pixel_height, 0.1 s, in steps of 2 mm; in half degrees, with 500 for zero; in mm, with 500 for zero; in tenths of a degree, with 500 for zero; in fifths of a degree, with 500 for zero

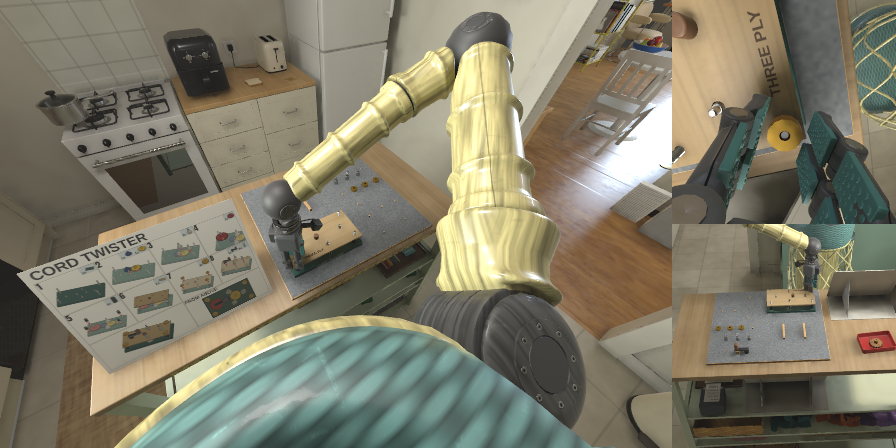R -119 603 384, 0 100 0, -1 0 -100, 36. Base. Head -36 50. Camera 1594, 0 76 65, 100 0 0

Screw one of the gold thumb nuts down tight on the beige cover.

R294257496500501500464 B500500500
